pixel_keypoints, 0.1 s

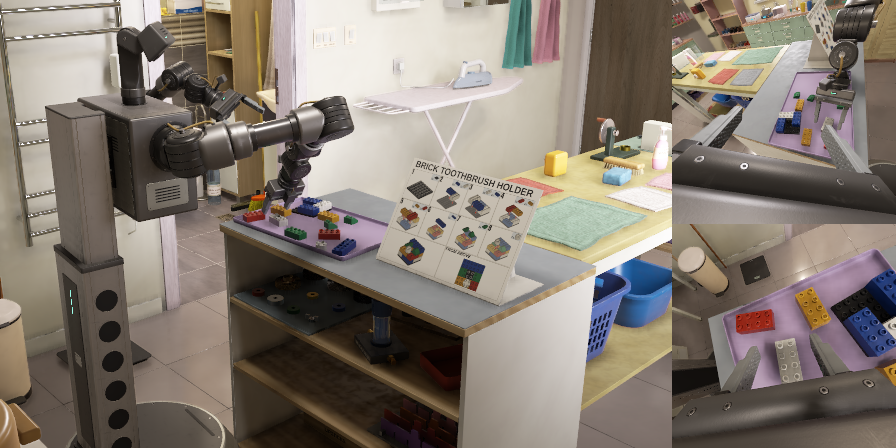R -185 -51 2589, -33 60 73, 83 -19 53, 69. L -272 -328 2658, 85 52 -14, -49 65 -58, 110. Base. Camera 870, 0 -94 -33

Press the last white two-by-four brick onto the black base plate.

R451443501431482504448477498 B500500500
